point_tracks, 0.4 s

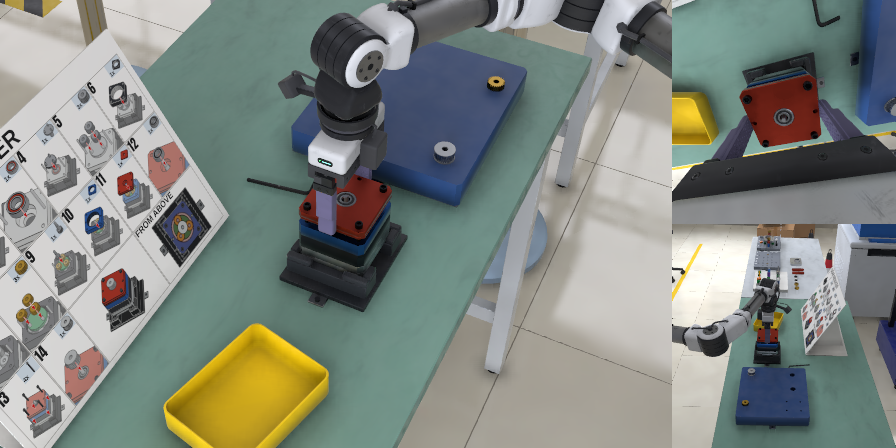R 12 -32 1271, -1 69 73, 45 -65 62, 90. Camera 1024, 1 -68 -73
0: (346.4, 122.9, 1.184)
1: (324.6, 225.6, 1.237)
2: (363.9, 169.3, 1.305)

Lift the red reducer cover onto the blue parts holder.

0: (346.3, 118.1, 1.178)
1: (326.3, 218.8, 1.235)
2: (362.3, 167.5, 1.296)
